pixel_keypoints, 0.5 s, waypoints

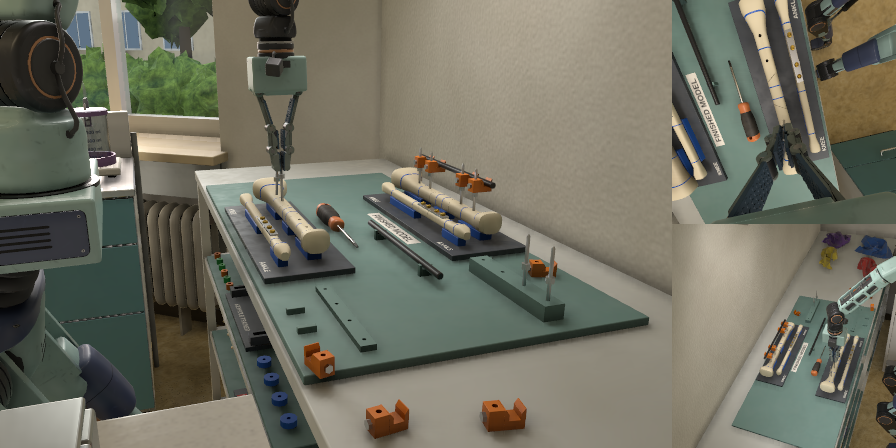R -101 -117 1111, 2 96 28, -95 10 -29, 4. Base. Camera 357, 0 -96 -29

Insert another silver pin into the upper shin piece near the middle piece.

R441311502449410502440411503 B500500500
